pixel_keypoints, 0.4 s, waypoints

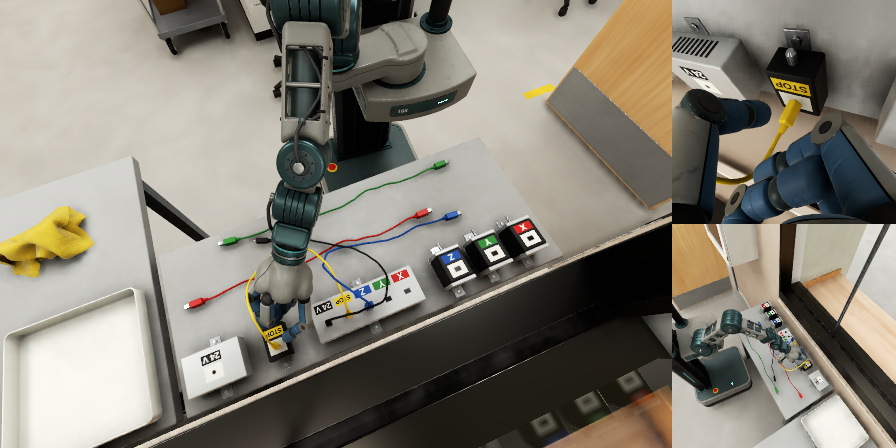R -117 201 605, -21 90 38, 88 35 -33, 36, tips 0 -28 157, -17 0 122, 0 27 157, 23 0 94. Base. Camera 717, -4 -38 -92

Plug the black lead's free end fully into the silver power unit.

R444540391426607427438635401t500500500i492500486m500501500r501500504 B500500500
